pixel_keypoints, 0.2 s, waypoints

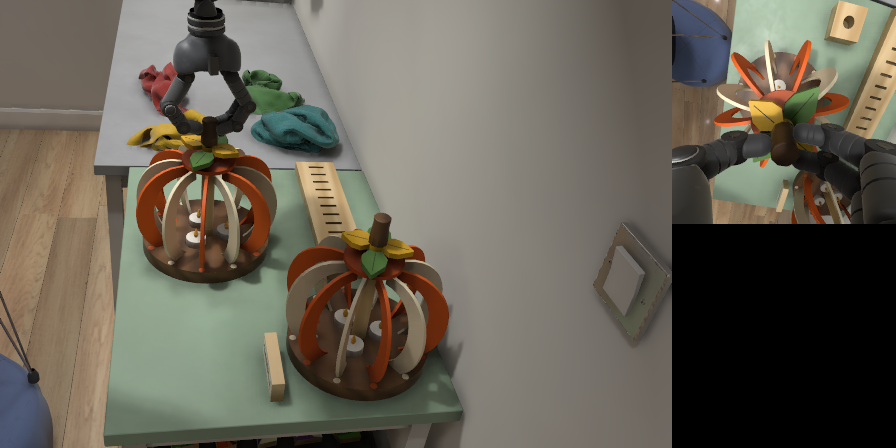R -222 -163 1208, -7 84 54, 93 -15 35, 19, tips 0 -23 159, 15 18 159, -15 19 159. Base. Camera 830, 13 -81 -57

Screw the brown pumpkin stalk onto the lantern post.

R372265501367364503381361499t500501500i500499500m500499500 B500500500
